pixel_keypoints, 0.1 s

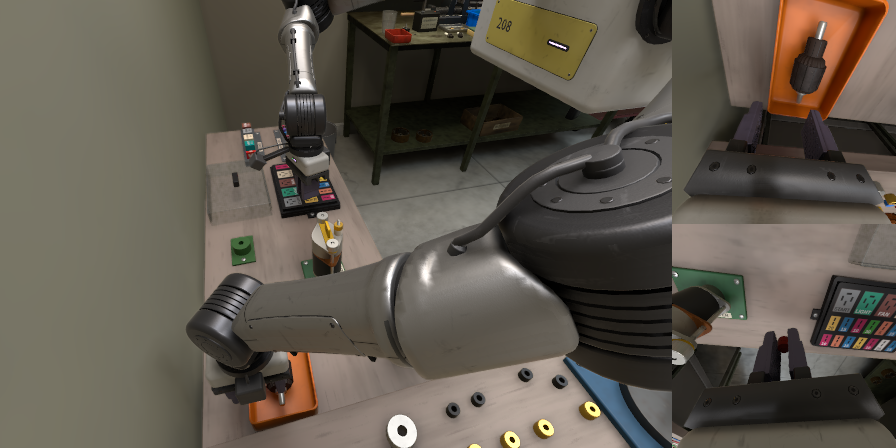R -63 -75 720, -3 73 68, -54 -59 60, 13. L -113 227 468, -2 72 69, 97 -14 18, 50. Base. Camera 591, 3 -73 -69

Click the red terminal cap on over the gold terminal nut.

R476362418479446433475438423 L407674498
